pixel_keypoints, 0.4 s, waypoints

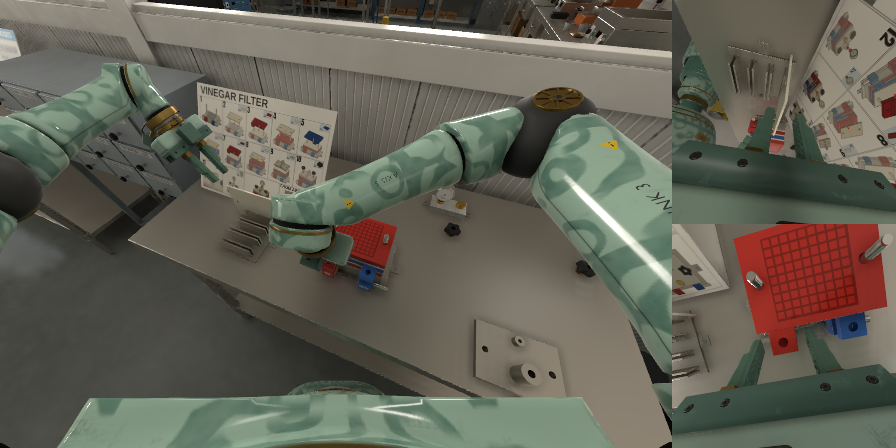R -17 64 475, 13 33 93, 93 30 -23, 55. L -291 -125 551, 50 67 55, 38 -74 56, 26. Base. Head 0 52. Camera 512, 0 -61 -79

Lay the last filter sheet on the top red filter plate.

R480520484473533491511553485 L340359506389416504377433504 B500500500
